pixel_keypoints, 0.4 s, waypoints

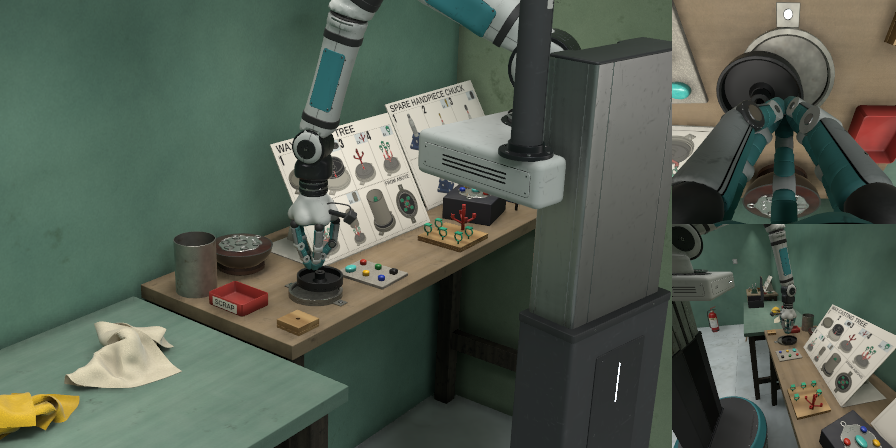R -47 75 2067, -1 94 35, -100 -2 4, 5, tips 0 -10 149, 10 -3 151, 6 9 151, -6 9 151, -9 -3 151. Base. Camera 865, 1 -94 -35

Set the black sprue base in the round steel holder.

R483468511497547511469546511t500483498i516494496m510514496r490514496l483494496 B500500500
